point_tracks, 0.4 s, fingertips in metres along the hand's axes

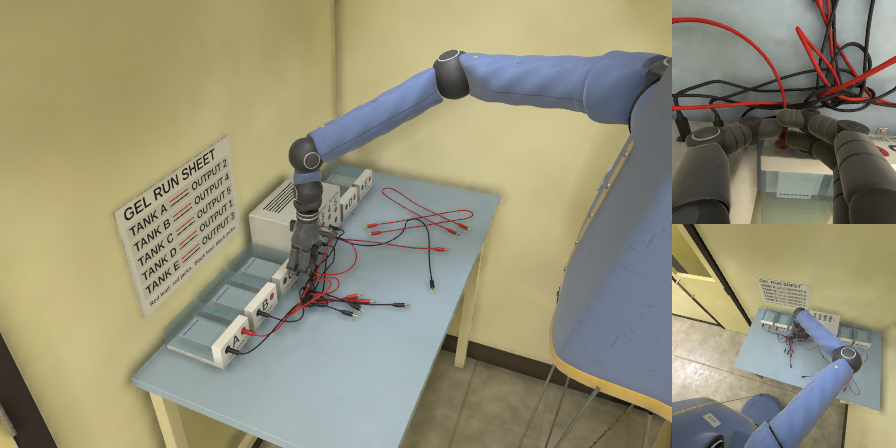R -84 128 1562, -5 81 58, -40 52 -76, 0, tips 0 -14 159, 15 1 157, -15 13 161. Base. Camera 1016, -2 -83 -55
0: (306.1, 234.1, 1.492)
1: (307.0, 266.0, 1.569)
2: (303.9, 270.1, 1.554)
3 thumb: (0.000, -0.014, 0.159)
4 index: (0.015, 0.001, 0.157)
5 middle: (-0.015, 0.013, 0.161)
base: (0.000, 0.000, 0.000)

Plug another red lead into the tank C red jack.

0: (305.6, 233.9, 1.493)
1: (306.5, 265.7, 1.570)
2: (303.3, 269.8, 1.555)
3 thumb: (0.000, -0.009, 0.156)
5 middle: (-0.015, 0.006, 0.158)
